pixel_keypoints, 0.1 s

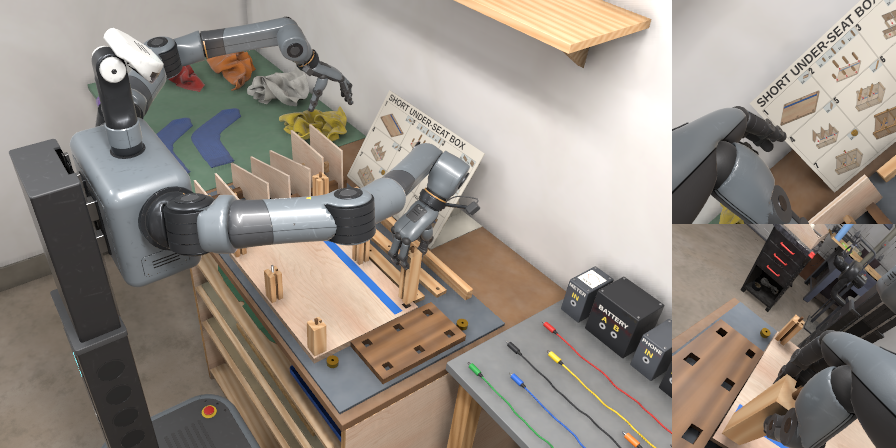R 174 81 1528, 0 78 63, -84 34 -42, 26, tips 17 25 123, 25 67 125, 6 67 124, -14 43 56. L -16 -346 1887, -1 78 63, -89 28 -36, 96, tips 17 13 122, 29 -106 123, 6 -107 125, -18 -107 121. Base. Camera 1196, 1 -78 -62

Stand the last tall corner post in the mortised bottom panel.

R578491502578548499569556503t504531488i499483495m500484494r500500500 L494260500t500500500i500500500m500500500r500500500
